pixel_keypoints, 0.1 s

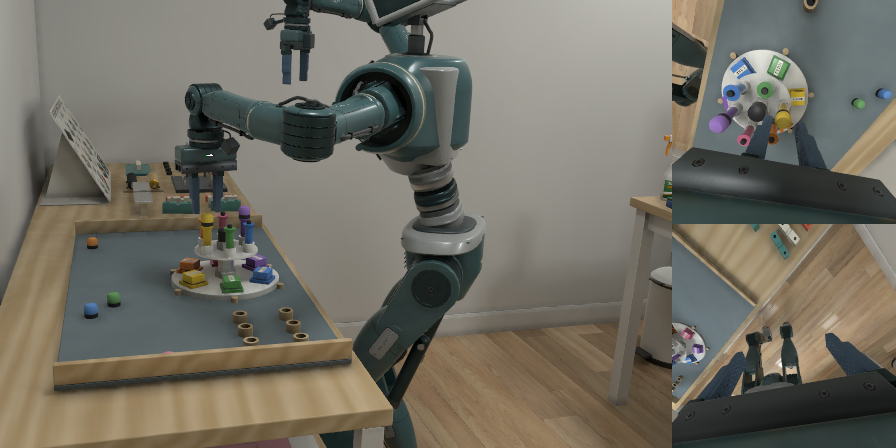R -105 -379 1960, -4 96 27, 31 -24 92, 110. L -255 -35 1487, -4 96 27, -87 10 -48, 33. Base. Camera 557, 4 -96 -27

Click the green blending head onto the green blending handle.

R460210500 L363364490350456489378453491 B500500500
